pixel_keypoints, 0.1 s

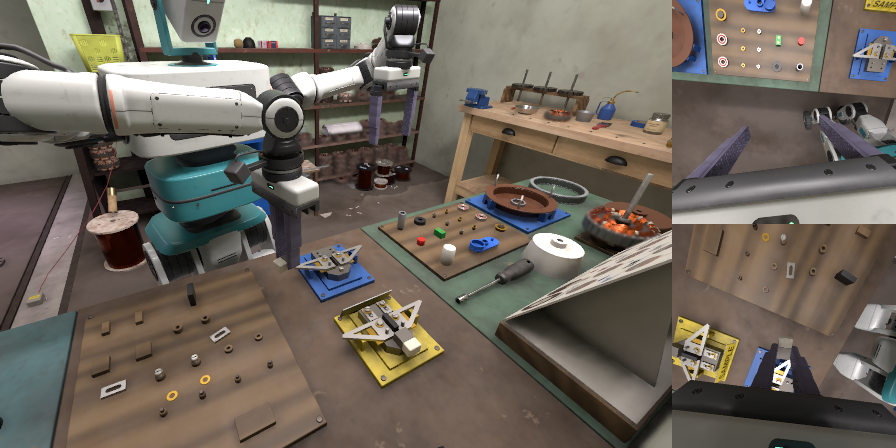R -91 62 584, -3 85 52, -69 -39 60, 24. L 148 -241 839, -2 85 52, -74 34 -59, 128. Base. Camera 444, 2 -85 -52

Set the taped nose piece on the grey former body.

R471459525477544540469540506 L559295500535374500569360500 B500500500
